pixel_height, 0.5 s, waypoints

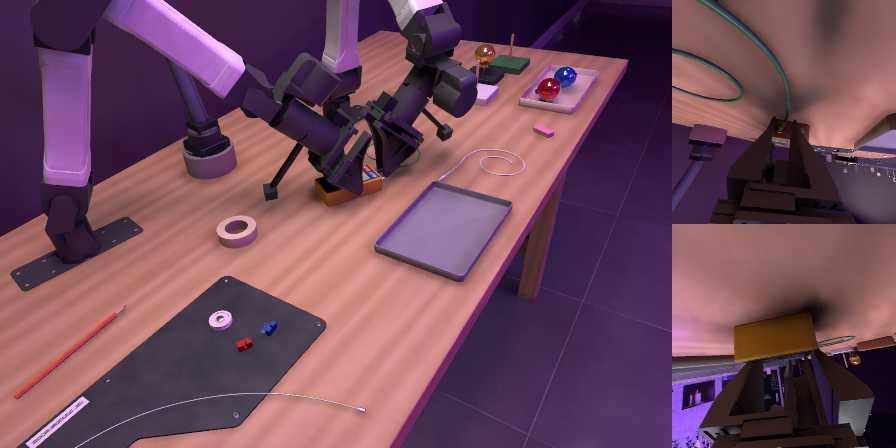R -9 480 780, 66 69 30, -41 -1 91, 60. L 60 482 825, -61 75 -26, 41 1 -91, 22. Camera 499, -4 59 81, 100 7 0

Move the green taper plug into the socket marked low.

R348181019500500500490 L383167017501499500492
